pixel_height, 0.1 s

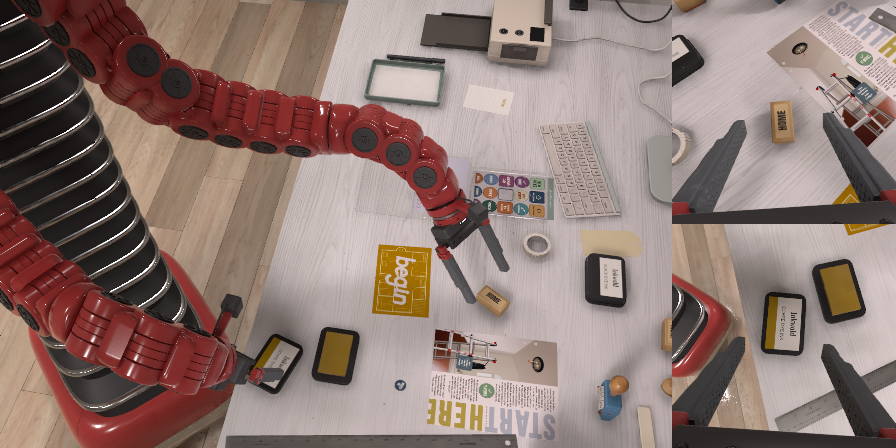R -178 1054 516, 23 88 41, 87 0 -49, 80. L 215 1084 677, 45 77 -46, -72 0 -70, 80. Camera 1150, -3 80 60, 100 4 0

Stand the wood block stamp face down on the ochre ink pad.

R252361096500500500501 L486282060500499500500
